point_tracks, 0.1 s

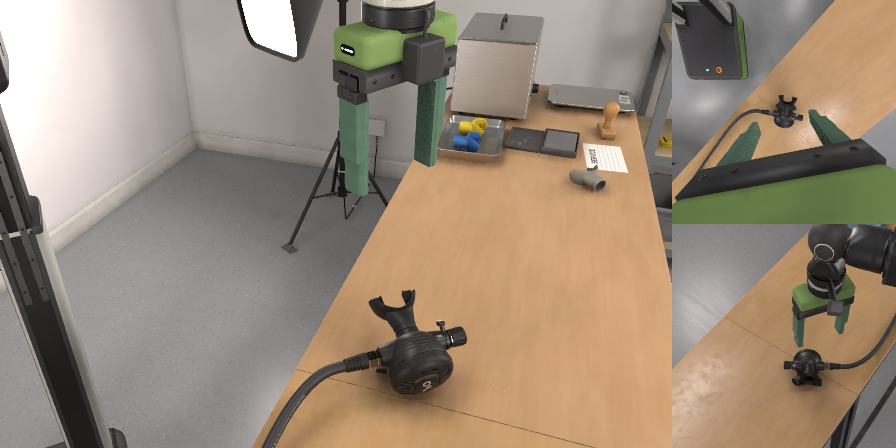R 57 -59 597, 2 83 55, 79 -36 50, 83. Camera 525, 0 -85 -52
0: (395.6, 46.6, 0.530)
1: (352.0, 181.3, 0.571)
2: (427.6, 150.0, 0.623)

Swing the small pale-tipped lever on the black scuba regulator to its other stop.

0: (409.9, 51.2, 0.515)
1: (373.8, 192.2, 0.555)
2: (433.8, 149.3, 0.617)
